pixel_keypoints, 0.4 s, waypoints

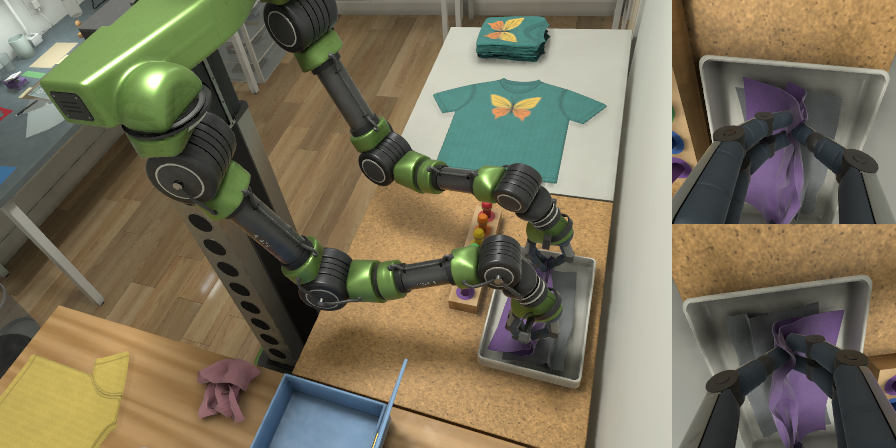R 396 225 1093, 19 65 74, -90 -19 40, 0, tips 0 -3 143, 12 10 146, -12 10 145. L 461 86 1199, 18 64 75, 91 18 -38, 0, tips 0 15 144, 12 0 145, -12 2 146. Camera 1096, -20 -65 -73

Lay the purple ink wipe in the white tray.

R713633508712680507702676507t500496501i500500499m500501499 L725520507723571506713568506t500498499i500494500m500494499
